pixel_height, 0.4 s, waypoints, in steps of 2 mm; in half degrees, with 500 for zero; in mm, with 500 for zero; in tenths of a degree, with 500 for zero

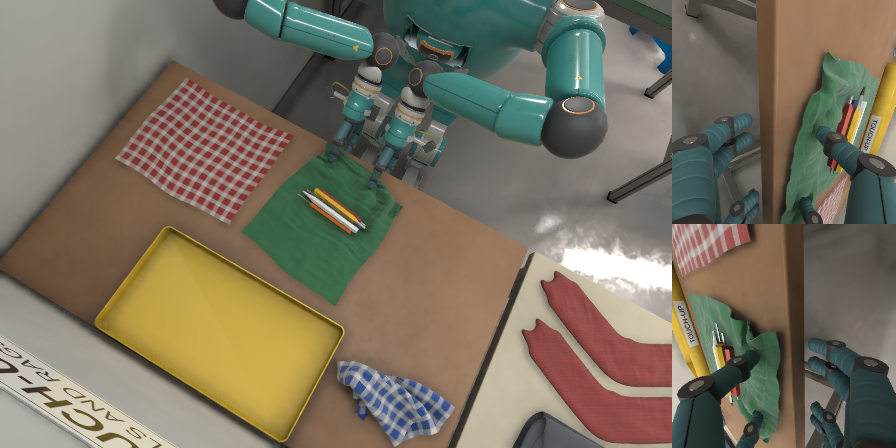R 65 871 468, -31 77 -56, 38 64 66, 53, tips 0 -36 145, 12 34 146, -12 34 146. L 154 876 410, -32 76 -57, -38 -65 -66, 69, tips 0 44 146, 12 -42 147, -12 -42 147. Base. Camera 1669, 6 95 32, 100 -7 0

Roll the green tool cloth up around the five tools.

R338152398500500500501t500500500i500500500m500500500 L376177393499500501501t500500500i500500500m500500500 B500500500
